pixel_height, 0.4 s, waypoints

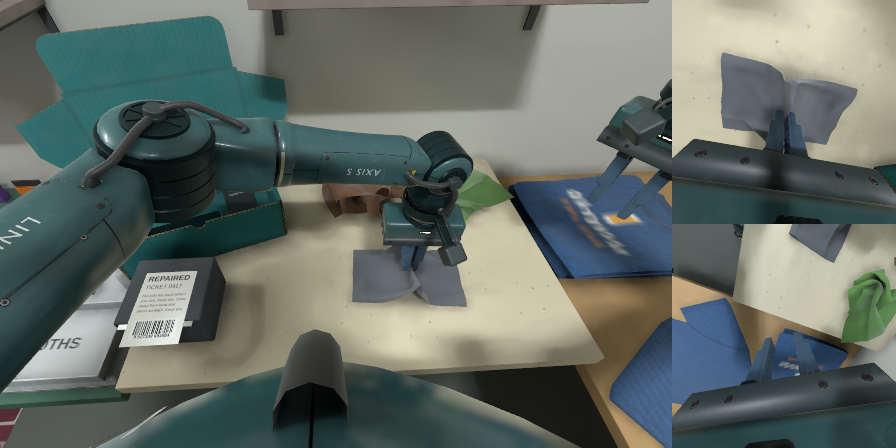R 372 304 316, -1 100 1, -60 -1 80, 28. L 125 455 322, 0 100 0, -100 0 2, 4. Base. Head -3 48. Camera 499, 0 74 67, 100 0 0

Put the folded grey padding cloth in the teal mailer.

R612200194 L410219149500496501502
